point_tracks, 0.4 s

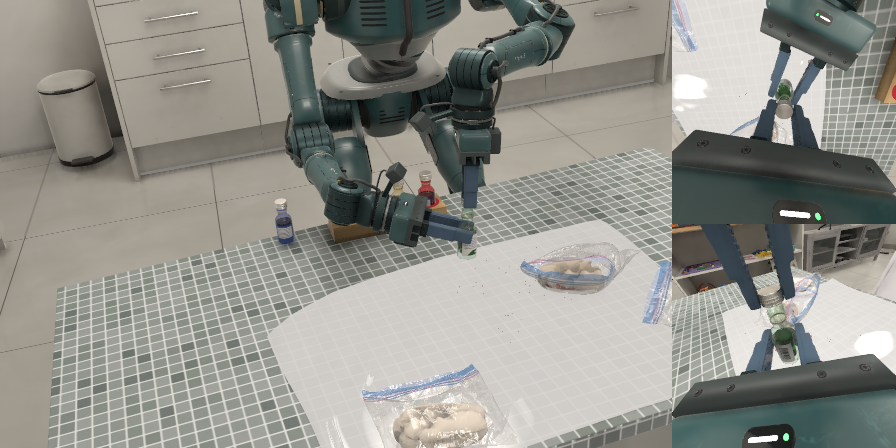R 215 13 1268, 97 23 -11, -19 39 -90, 30. L 217 -43 1245, 3 93 37, 5 -37 93, 23. Base. Camera 745, -11 -87 -48
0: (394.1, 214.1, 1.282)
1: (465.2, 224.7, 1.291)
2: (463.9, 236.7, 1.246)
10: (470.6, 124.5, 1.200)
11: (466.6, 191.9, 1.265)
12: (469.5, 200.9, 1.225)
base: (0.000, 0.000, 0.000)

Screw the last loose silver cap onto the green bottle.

0: (394.0, 214.0, 1.282)
1: (464.8, 228.1, 1.277)
2: (464.3, 232.9, 1.259)
10: (470.5, 131.8, 1.206)
11: (467.8, 201.2, 1.259)
12: (468.8, 205.4, 1.241)
